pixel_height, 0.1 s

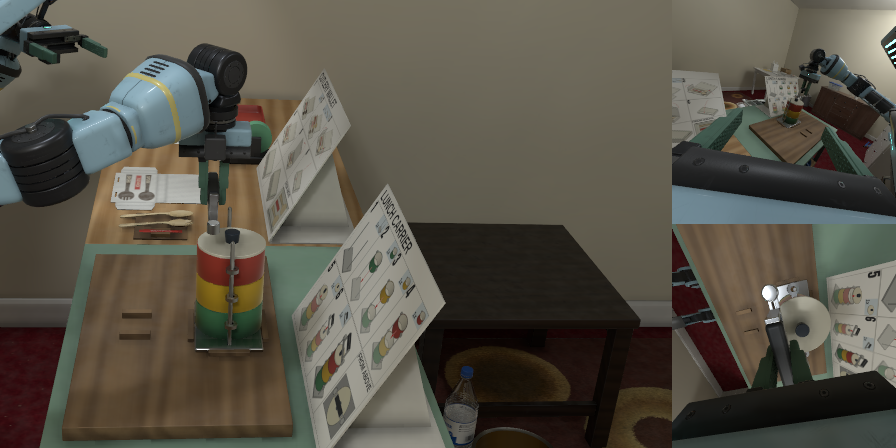R -150 616 1463, 0 100 0, 99 0 14, 17. L -479 532 1944, 75 7 -66, -66 -5 -75, 110. Base. Camera 883, 3 41 91, 100 -8 0

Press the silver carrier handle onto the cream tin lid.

R212195267500500500483 L076053351
